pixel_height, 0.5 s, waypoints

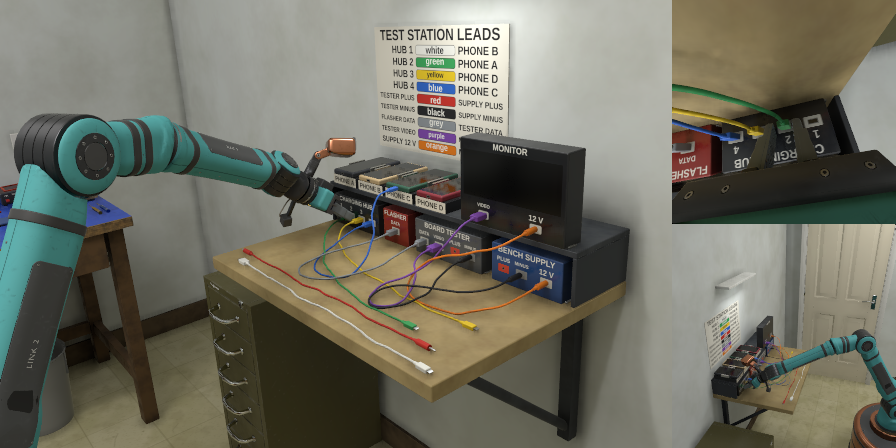R -16 493 1494, 64 62 45, -57 0 82, 24. Camera 535, -2 33 94, 100 7 0

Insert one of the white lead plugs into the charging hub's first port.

R300199112499465500500
